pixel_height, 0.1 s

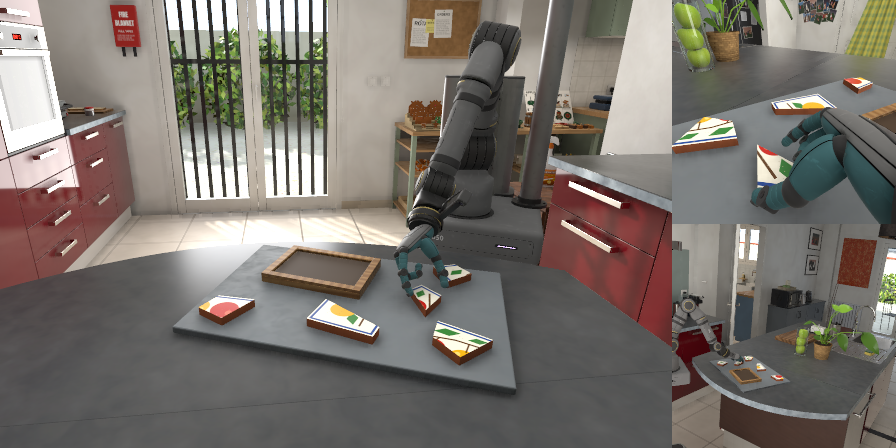R 154 359 671, 28 71 -65, -92 0 -40, 38, tips 13 5 104, 12 74 106, 5 36 62. Base. Camera 401, 0 35 94, 100 -1 0

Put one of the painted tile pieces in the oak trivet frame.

R425286040499500500501t500501501i501500500m500500500 B500500500
